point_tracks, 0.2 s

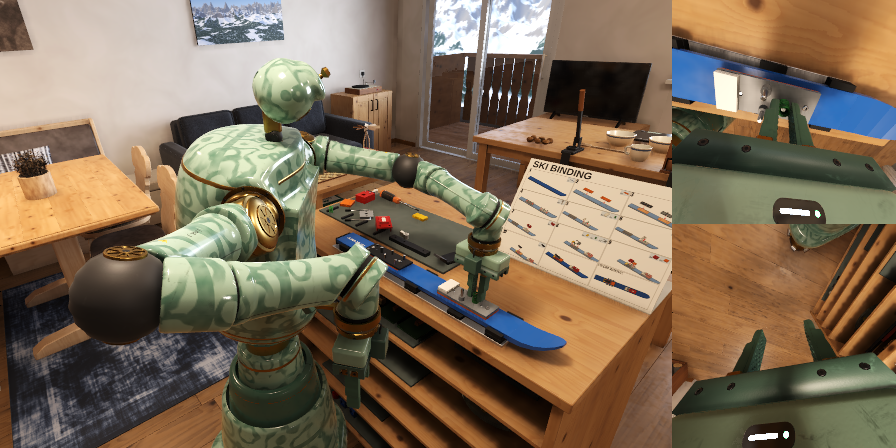R 36 260 659, 4 90 44, 29 -43 85, 54. L 333 165 964, 4 90 44, 63 32 -71, 15. Base. Camera 653, -4 -90 -44
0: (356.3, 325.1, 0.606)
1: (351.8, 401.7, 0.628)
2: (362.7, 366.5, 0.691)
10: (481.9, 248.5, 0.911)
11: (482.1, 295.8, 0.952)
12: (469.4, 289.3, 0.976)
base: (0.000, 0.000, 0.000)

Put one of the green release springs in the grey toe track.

0: (356.8, 325.1, 0.606)
1: (352.2, 401.7, 0.628)
2: (363.0, 366.5, 0.691)
10: (482.1, 248.7, 0.911)
11: (484.1, 297.0, 0.948)
12: (467.8, 288.6, 0.980)
